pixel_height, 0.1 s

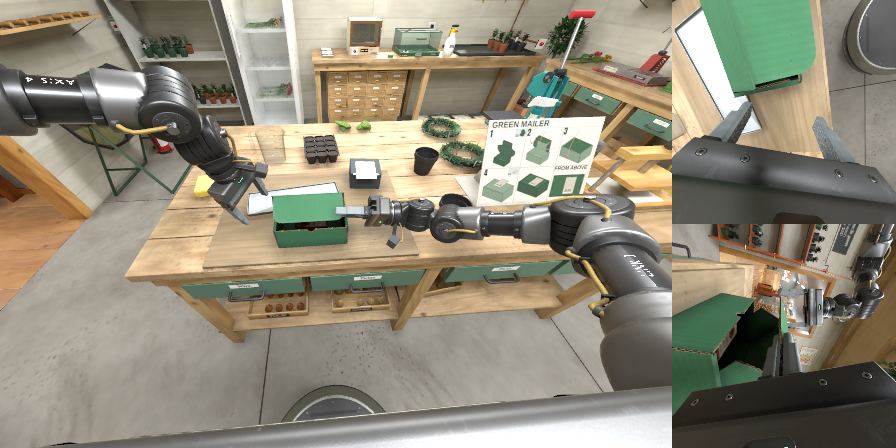R 11 415 425, -100 -4 0, 4 -89 -45, 2. L -216 402 436, 15 97 21, -36 25 -90, 86. Base. Camera 586, 0 74 68, 100 0 0

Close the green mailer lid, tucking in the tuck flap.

R339212160530501502498 L258199191479478488511 B500500500
